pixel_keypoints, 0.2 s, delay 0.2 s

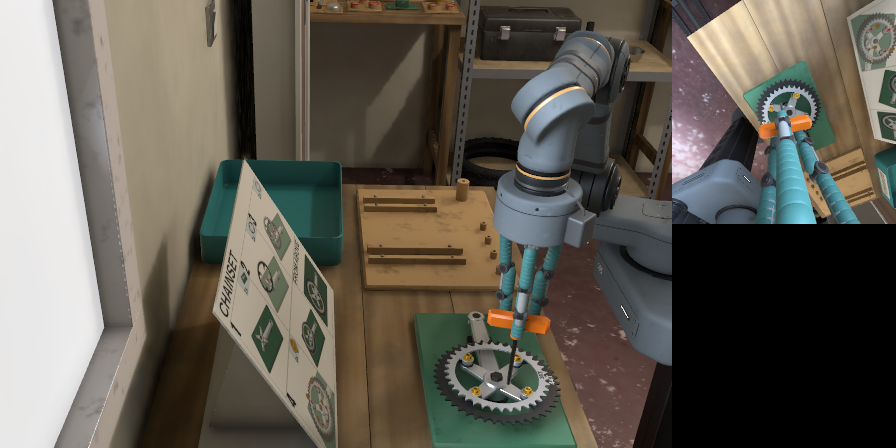R 244 126 1029, -2 87 49, -96 12 -24, 27. Base. Camera 799, 2 -87 -49

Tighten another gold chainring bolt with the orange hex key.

R703524501692633504689646500 B500500500
